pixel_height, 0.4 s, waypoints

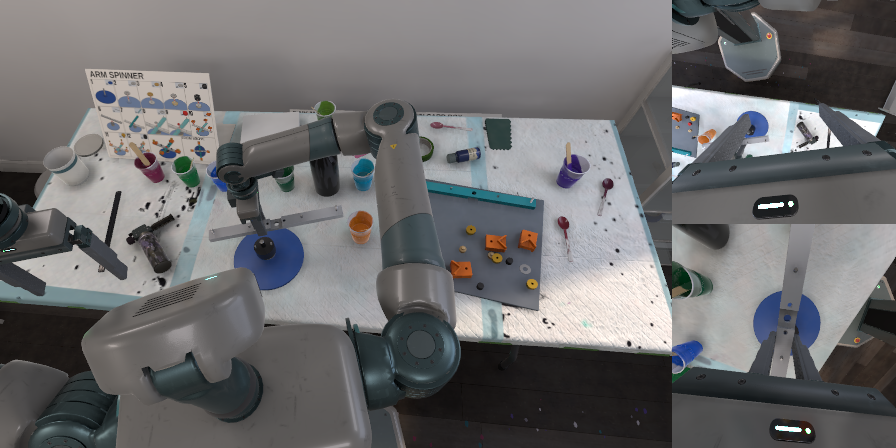R -264 934 562, 0 100 0, 17 0 -98, 30. L -474 613 277, 0 100 0, -98 0 -18, 128. Base. Camera 1098, -6 86 51, 100 7 0

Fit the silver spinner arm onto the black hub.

R243238130500498500470 L079278484500500500500 B500500500
